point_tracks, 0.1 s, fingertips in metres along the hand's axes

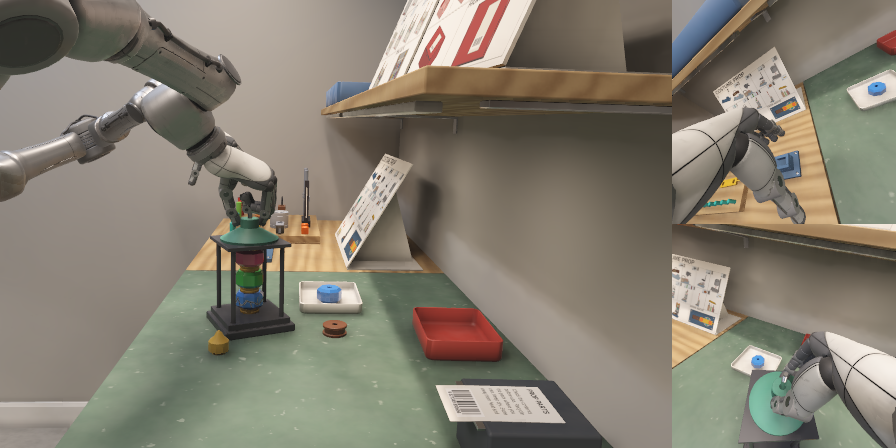R -147 -10 972, -8 82 57, 99 1 13, 14, tips 15 28 134, 16 70 136, 7 47 78, -11 43 70. L -274 -102 1326, -3 98 18, -92 4 -38, 104, tips 9 10 133, 25 -112 135, 6 -113 135, -11 -113 131. Base. Camera 360, 3 -98 -18
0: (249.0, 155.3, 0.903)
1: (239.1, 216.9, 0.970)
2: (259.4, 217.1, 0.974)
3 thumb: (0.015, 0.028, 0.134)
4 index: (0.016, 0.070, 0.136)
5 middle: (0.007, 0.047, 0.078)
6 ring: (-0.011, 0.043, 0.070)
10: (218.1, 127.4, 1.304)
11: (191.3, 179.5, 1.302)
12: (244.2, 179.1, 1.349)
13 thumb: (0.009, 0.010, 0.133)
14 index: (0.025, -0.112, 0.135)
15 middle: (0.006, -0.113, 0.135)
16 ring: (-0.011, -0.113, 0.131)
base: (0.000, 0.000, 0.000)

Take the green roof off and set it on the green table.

0: (248.9, 154.9, 0.903)
1: (243.2, 216.6, 0.970)
2: (255.1, 216.8, 0.973)
3 thumb: (0.016, 0.046, 0.129)
4 index: (0.018, 0.053, 0.130)
5 middle: (0.007, 0.047, 0.075)
6 ring: (-0.011, 0.043, 0.067)
10: (218.0, 127.3, 1.304)
11: (191.2, 179.4, 1.302)
12: (244.1, 179.0, 1.349)
